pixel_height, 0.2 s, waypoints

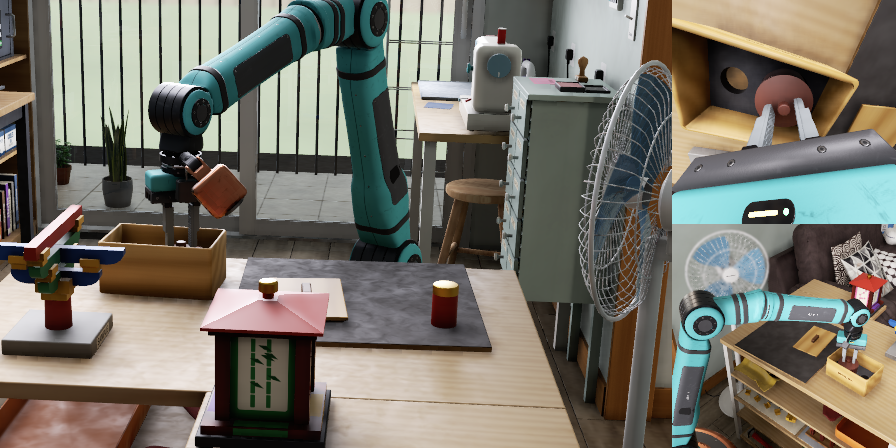R -246 530 1785, 0 100 0, 92 0 39, 29. Camera 613, 1 27 96, 100 -3 0

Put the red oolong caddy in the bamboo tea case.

R181228104
